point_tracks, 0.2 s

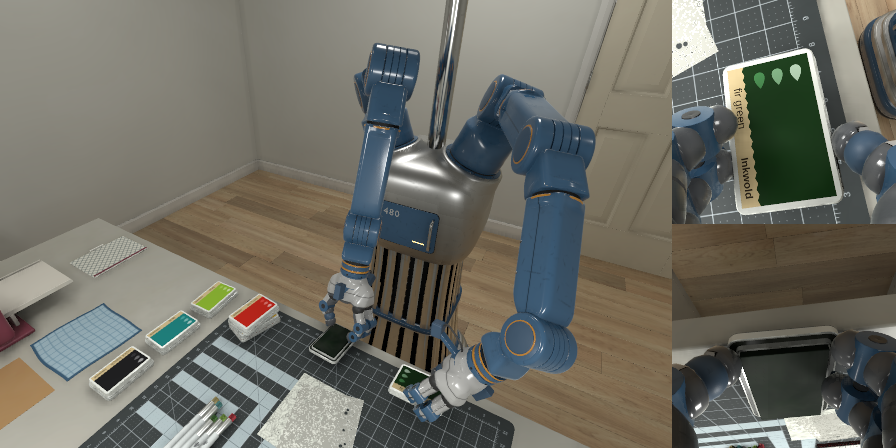R 17 218 809, -18 96 20, 76 26 -59, 49, tips 0 -36 115, 15 36 117, -15 35 117. L 165 281 647, -49 55 67, 64 -29 71, 55, tips 0 39 116, 15 -35 117, -15 -42 118. Camera 638, 0 -85 -53
0: (353.1, 271.5, 0.785)
1: (330.9, 316.6, 0.829)
2: (355.4, 330.0, 0.789)
3: (0.000, -0.036, 0.115)
4: (0.015, 0.036, 0.117)
5: (-0.015, 0.035, 0.117)
10: (481.7, 363.8, 0.566)
11: (439.2, 372.1, 0.674)
12: (419.3, 398.0, 0.620)
13: (0.000, 0.039, 0.116)
14: (0.015, -0.035, 0.117)
15: (-0.015, -0.042, 0.118)

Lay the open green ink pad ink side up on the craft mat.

0: (353.8, 272.2, 0.786)
1: (332.0, 317.1, 0.831)
2: (355.6, 330.2, 0.791)
4: (0.016, 0.034, 0.117)
5: (-0.015, 0.034, 0.117)
10: (481.7, 363.9, 0.566)
11: (437.3, 374.7, 0.668)
12: (421.4, 395.4, 0.625)
13: (0.000, 0.035, 0.115)
14: (0.015, -0.034, 0.117)
15: (-0.014, -0.035, 0.117)
